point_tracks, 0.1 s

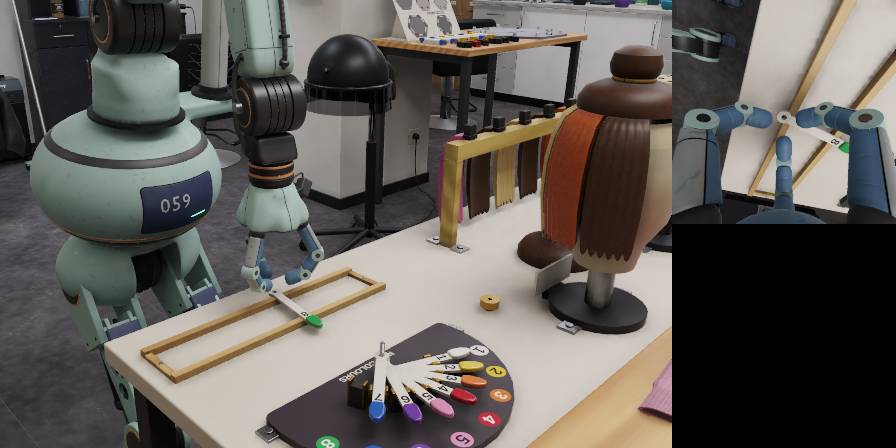R -86 83 942, -1 93 37, 57 31 -76, 28, tips 0 -22 133, 19 11 133, -19 11 133. Base. Camera 448, 1 -93 -36
0: (271.1, 201.6, 0.897)
1: (265.1, 276.1, 0.960)
2: (282.4, 288.9, 0.924)
3: (0.000, -0.022, 0.133)
4: (0.019, 0.011, 0.133)
5: (-0.019, 0.011, 0.133)
base: (0.000, 0.000, 0.000)

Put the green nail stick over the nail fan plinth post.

0: (271.2, 209.8, 0.902)
1: (265.2, 283.5, 0.964)
2: (282.5, 296.4, 0.928)
